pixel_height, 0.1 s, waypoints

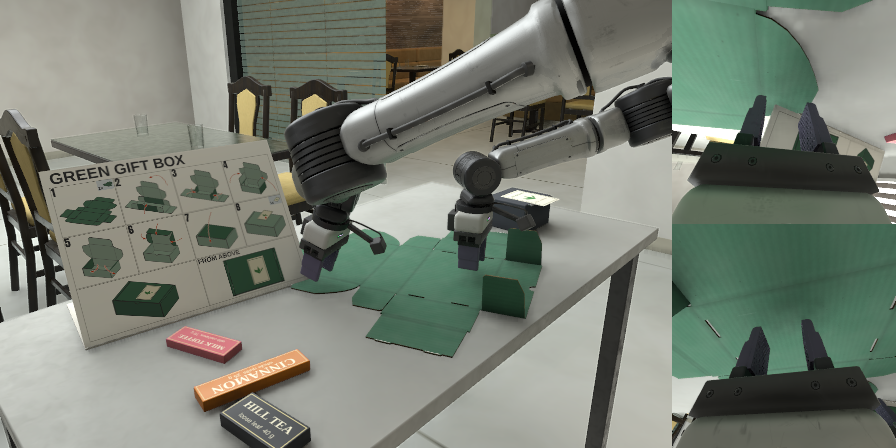R 255 419 963, 0 100 0, -46 0 -89, 42. L -49 418 941, -27 95 16, -50 0 -86, 42. Base. Camera 458, -1 33 94, 100 3 0

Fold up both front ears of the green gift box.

R471258035500500500540 L314267037500500500500 B500500500
